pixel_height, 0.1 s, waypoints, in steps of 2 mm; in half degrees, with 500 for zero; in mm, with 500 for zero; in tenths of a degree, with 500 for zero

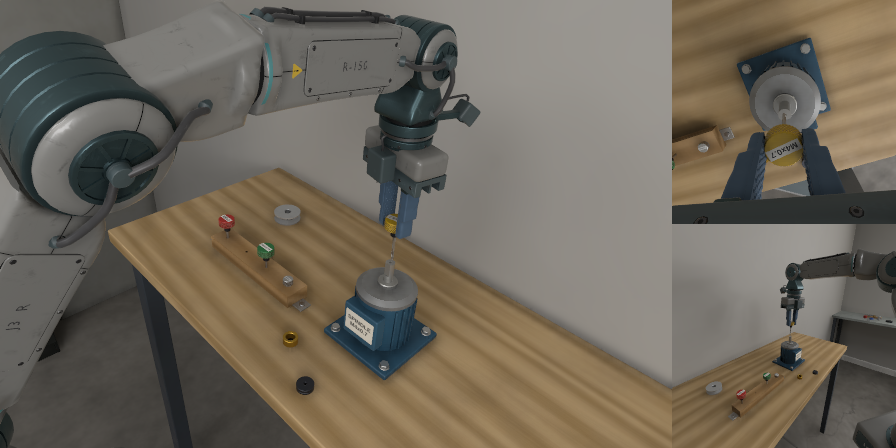R 99 358 551, 1 100 2, 51 1 -86, 28. Base. Camera 1437, 3 55 83, 100 -5 0

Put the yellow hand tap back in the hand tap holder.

R390203552500501499472 B500500500
